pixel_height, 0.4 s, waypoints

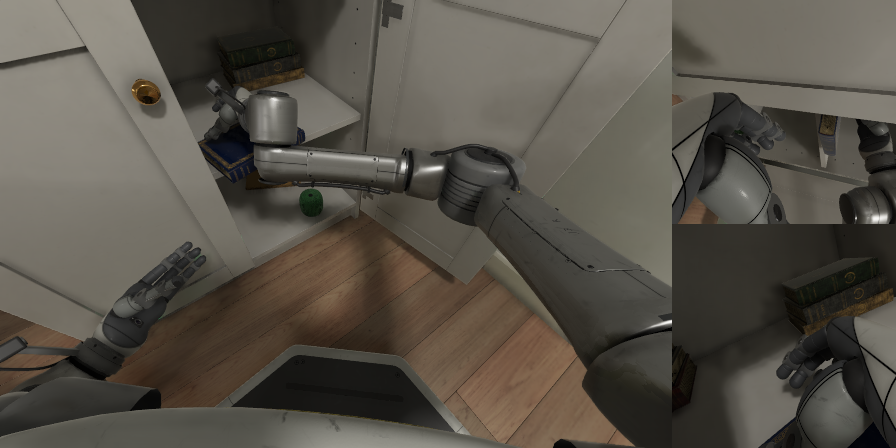R -264 345 544, -81 57 14, 11 -10 99, 64, tips 12 11 134, 25 91 135, 6 91 135, -13 89 131. L -255 404 225, 75 -37 55, 27 -58 -77, 104, tips 9 10 133, 25 -112 135, 7 -113 135, -11 -113 131. Camera 407, 0 79 61, 100 0 0

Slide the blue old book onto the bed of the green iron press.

R241131075549499491508t499496500i500503500m500503500r501506500 L180263003500500500500
